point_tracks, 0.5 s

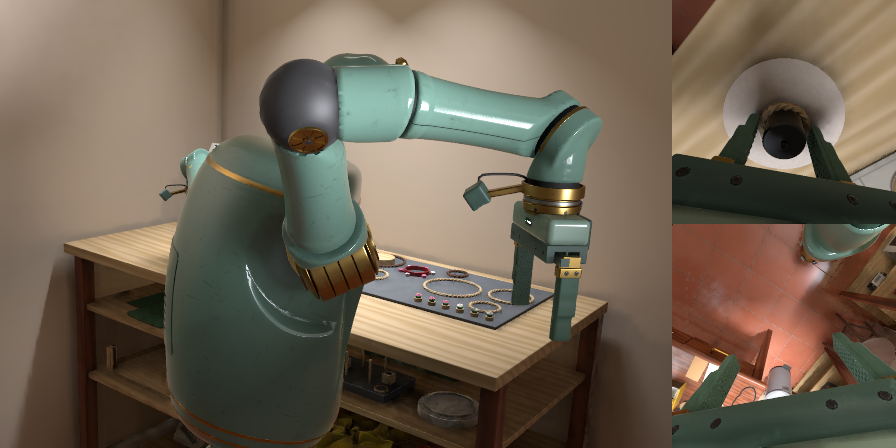R 237 102 902, -5 97 22, -13 -23 97, 110. L -366 53 2045, -5 97 22, 2 -22 98, 56. Base. Camera 565, 5 -97 -22
0: (549.4, 209.5, 0.875)
1: (561.0, 330.2, 0.839)
2: (518.4, 292.7, 0.965)
10: (197.0, 198.7, 2.018)
11: (199.3, 239.7, 2.082)
12: (193.7, 246.8, 2.007)
base: (0.000, 0.000, 0.000)

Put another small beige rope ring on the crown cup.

0: (549.3, 209.5, 0.875)
1: (561.0, 330.1, 0.839)
2: (518.4, 292.6, 0.965)
10: (197.2, 196.9, 2.017)
11: (199.9, 237.4, 2.087)
12: (193.3, 245.6, 2.000)
